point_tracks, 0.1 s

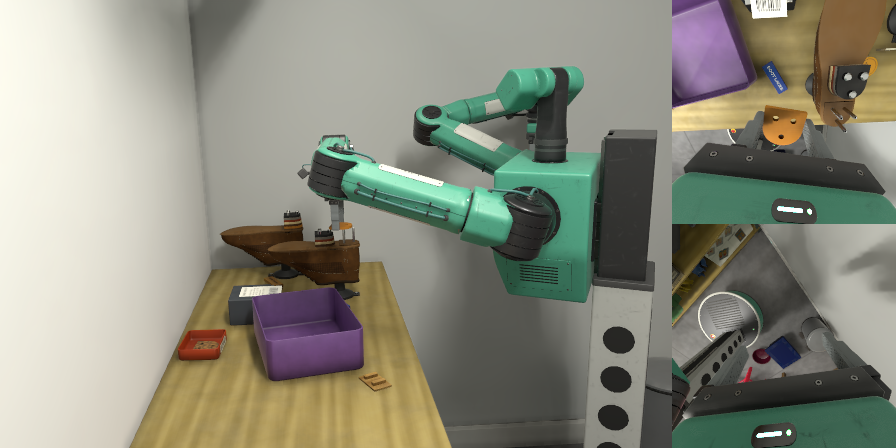R 636 -202 2051, 4 97 24, 44 -23 87, 110. L 6 -3 1786, 4 97 24, 19 -25 95, 57. Base. Camera 1469, -4 -97 -24
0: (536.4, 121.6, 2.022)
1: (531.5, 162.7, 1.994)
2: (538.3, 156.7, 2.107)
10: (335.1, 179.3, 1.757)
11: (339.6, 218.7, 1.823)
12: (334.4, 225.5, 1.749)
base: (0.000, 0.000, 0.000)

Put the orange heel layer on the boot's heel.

0: (536.4, 121.6, 2.022)
1: (531.4, 162.8, 1.995)
2: (538.2, 156.7, 2.108)
10: (332.3, 175.8, 1.807)
11: (334.6, 214.6, 1.869)
12: (332.7, 220.3, 1.804)
